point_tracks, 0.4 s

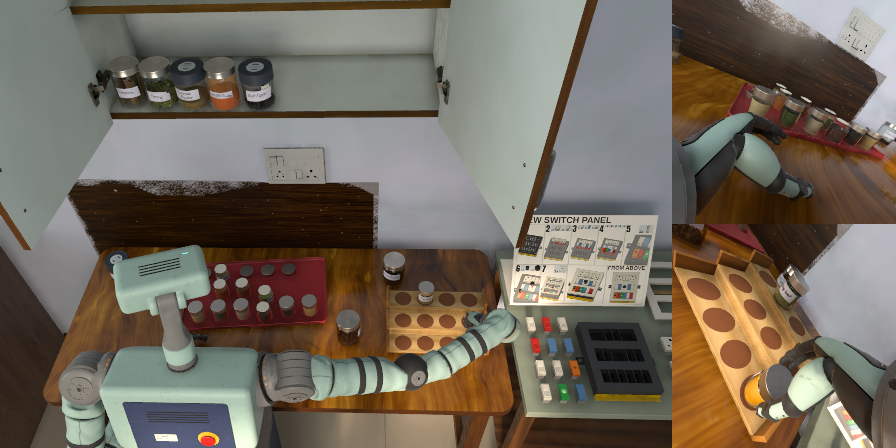R 406 326 1704, 4 69 73, -31 -68 66, 58, tips 13 4 104, 18 74 105, 3 74 105. L -400 381 1751, 93 6 37, 22 70 -68, 66, tips 13 0 104, 18 -78 106, 3 -78 105. Base. Camera 2267, -4 -69 -73
0: (477.2, 309.4, 1.617)
1: (477.7, 343.5, 1.678)
2: (465.6, 322.3, 1.730)
3: (0.013, 0.004, 0.104)
4: (0.018, 0.074, 0.105)
5: (0.003, 0.074, 0.105)
10: (162.9, 348.6, 1.707)
11: (204.7, 359.9, 1.722)
12: (202.8, 336.0, 1.780)
13: (0.013, 0.000, 0.104)
14: (0.018, -0.078, 0.106)
15: (0.003, -0.078, 0.105)
base: (0.000, 0.000, 0.000)

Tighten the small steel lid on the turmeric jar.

0: (478.0, 308.2, 1.613)
1: (475.9, 343.1, 1.673)
2: (468.6, 320.7, 1.727)
4: (0.018, 0.075, 0.105)
5: (0.003, 0.075, 0.105)
13: (0.013, 0.001, 0.104)
14: (0.017, -0.079, 0.106)
15: (0.003, -0.079, 0.105)
